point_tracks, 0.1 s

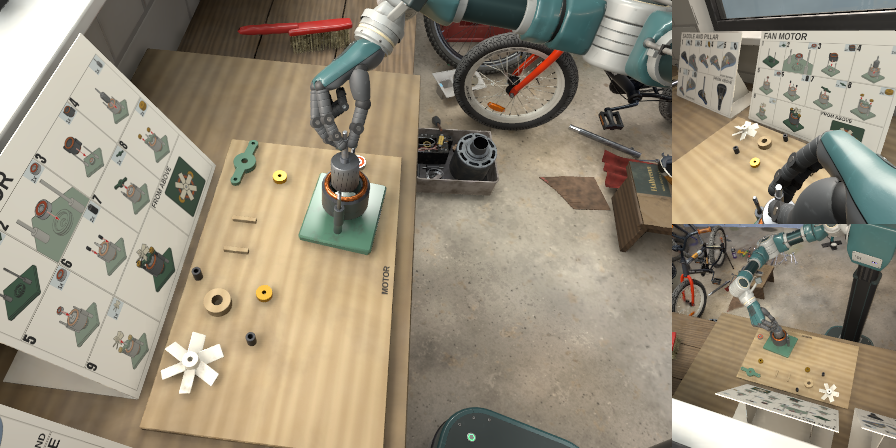R 13 -120 733, 10 97 23, -98 13 -14, 2, tips 15 38 124, 23 54 125, 7 56 125, -10 43 56, -22 42 51. Camera 721, 3 -56 -83
0: (336.0, 51.0, 0.705)
1: (351.7, 137.9, 0.734)
2: (336.9, 139.6, 0.731)
3: (0.015, 0.038, 0.124)
4: (0.023, 0.054, 0.125)
5: (0.007, 0.056, 0.125)
6: (-0.010, 0.043, 0.056)
7: (-0.022, 0.042, 0.051)

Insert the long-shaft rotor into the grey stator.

0: (336.1, 53.6, 0.709)
1: (351.3, 140.0, 0.739)
2: (337.4, 141.6, 0.736)
3: (0.018, 0.058, 0.116)
4: (0.021, 0.046, 0.122)
5: (0.006, 0.046, 0.120)
7: (-0.021, 0.041, 0.051)
